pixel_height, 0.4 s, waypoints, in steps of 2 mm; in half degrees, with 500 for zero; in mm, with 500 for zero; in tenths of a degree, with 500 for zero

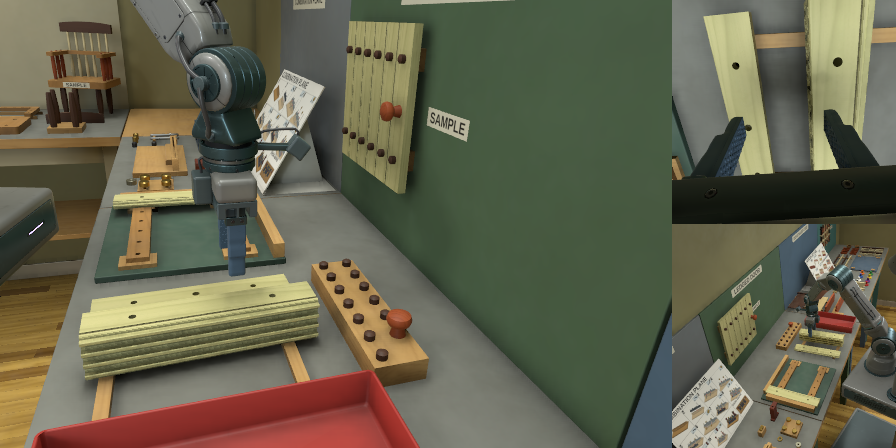R -126 288 581, -2 100 3, 35 4 -93, 68. Base. Camera 1212, 2 38 92, 100 -5 0

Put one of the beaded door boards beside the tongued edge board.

R242267465497500498500 B500500500
